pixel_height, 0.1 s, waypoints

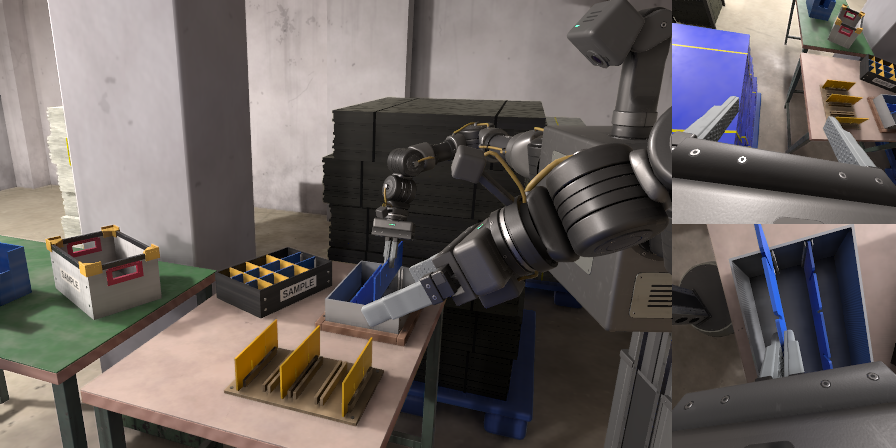R 150 531 1349, -14 93 -35, -94 -1 35, 3. L 69 225 497, -72 56 40, 50 1 87, 110. Camera 681, 0 30 96, 100 0 0

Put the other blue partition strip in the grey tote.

R388269132501500499497 L400289456500499500500
